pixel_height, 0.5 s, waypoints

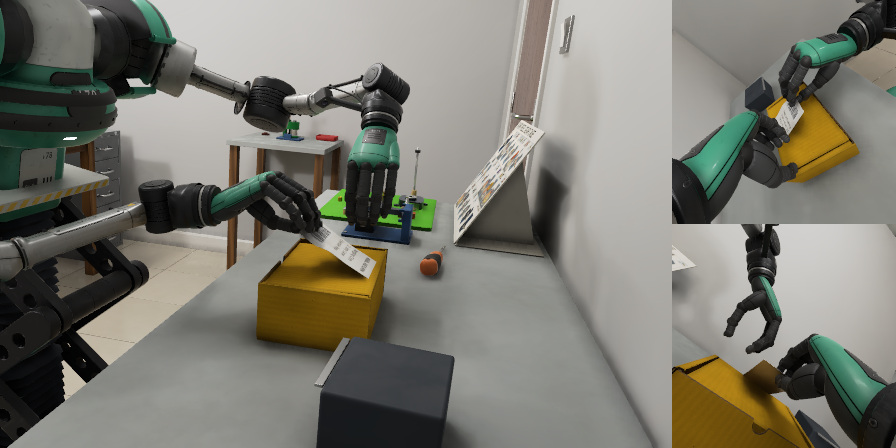R -21 210 766, 85 50 -17, 51 -86 0, 0, tips 16 42 123, 21 54 124, 3 52 124, -13 51 121, -28 52 110. L 50 204 844, 0 100 -1, 18 1 98, 34, tips 15 -22 124, 21 -71 126, 4 -71 125, -12 -72 122, -27 -74 109. Base. Camera 344, 2 26 97, 100 -8 0

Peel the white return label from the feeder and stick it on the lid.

R302239113500500500500t499505498i499496499m501496498l500500500 L349235124500500500501t500501500i500499499r500499500l500500500 B500500500
